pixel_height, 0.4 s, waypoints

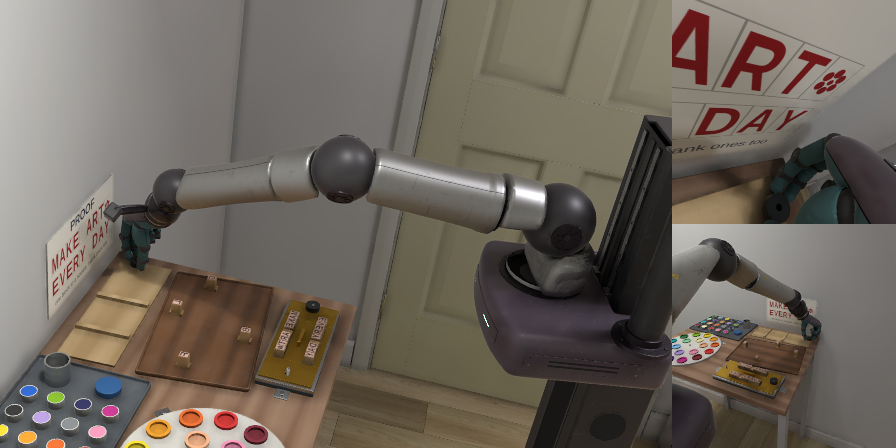R -243 983 1453, 0 100 0, -55 0 83, 24, tips 15 28 125, 23 67 125, 7 66 125, -10 40 66, -22 39 60. Base. Camera 1005, 7 51 86, 99 -14 0

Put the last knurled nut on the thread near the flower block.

R136258021500500500483t500502500i500496500m500499500r500500500l501500500 B500500500
